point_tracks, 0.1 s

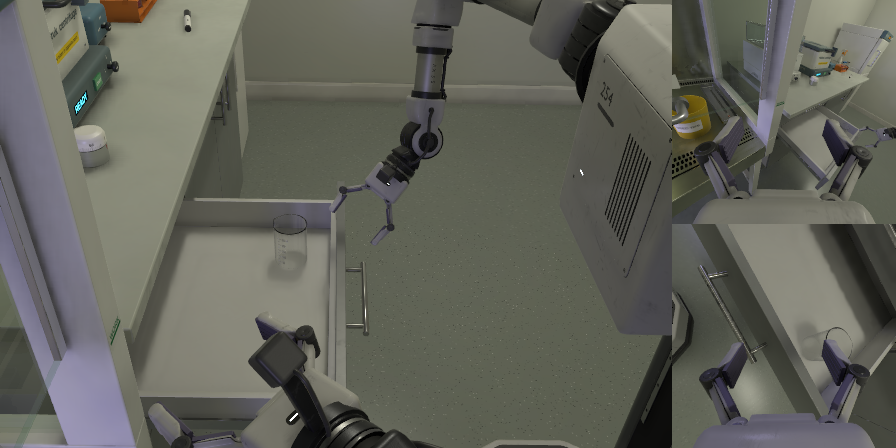R 32 6 1297, -61 79 8, -78 -62 11, 92. L -97 114 523, -71 -30 64, 67 -56 49, 96. Camera 902, 1 -81 -59
0: (389.2, 178.0, 1.288)
1: (373.8, 244.1, 1.291)
2: (329.2, 208.7, 1.303)
10: (316.8, 443.6, 0.446)
11: (265.3, 320.4, 0.551)
12: (153.2, 417.4, 0.495)

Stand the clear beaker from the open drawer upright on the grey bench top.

0: (370.7, 168.5, 1.313)
1: (358.9, 233.9, 1.303)
2: (314.6, 202.7, 1.333)
10: (316.6, 443.7, 0.446)
11: (265.1, 320.5, 0.551)
12: (153.0, 417.6, 0.495)
